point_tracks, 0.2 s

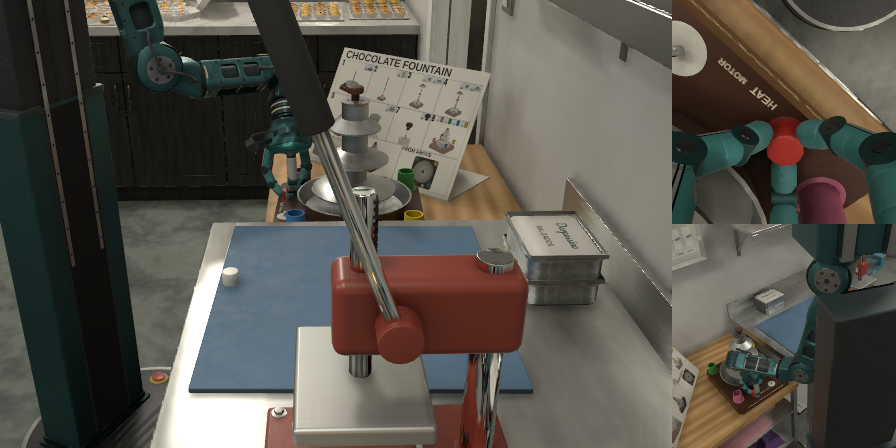R -99 -71 1574, -1 90 43, -22 -42 88, 19, tips 0 -18 152, 16 9 152, -15 9 152. Base. Camera 1458, 0 -90 -43
0: (286.7, 134.7, 1.522)
1: (289.3, 192.8, 1.557)
2: (286.3, 185.7, 1.591)
3: (0.000, -0.018, 0.152)
4: (0.016, 0.009, 0.152)
5: (-0.015, 0.009, 0.152)
base: (0.000, 0.000, 0.000)

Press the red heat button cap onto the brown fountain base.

0: (286.5, 134.0, 1.522)
1: (288.8, 191.0, 1.562)
2: (286.8, 186.2, 1.585)
4: (0.016, 0.009, 0.151)
5: (-0.015, 0.008, 0.152)
